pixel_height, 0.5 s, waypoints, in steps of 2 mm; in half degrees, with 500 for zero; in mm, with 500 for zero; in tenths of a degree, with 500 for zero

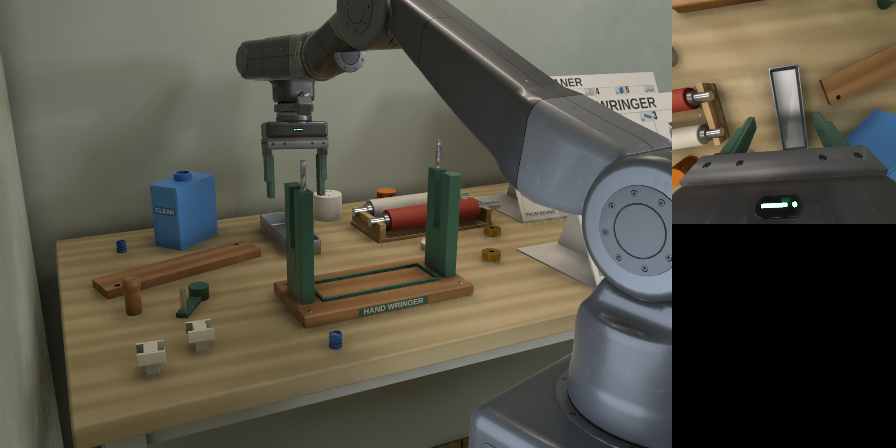R -72 314 1137, 2 98 -20, -94 -5 -34, 82. Base. Camera 1230, 0 32 95, 100 0 0

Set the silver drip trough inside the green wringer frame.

R290205442504493495500
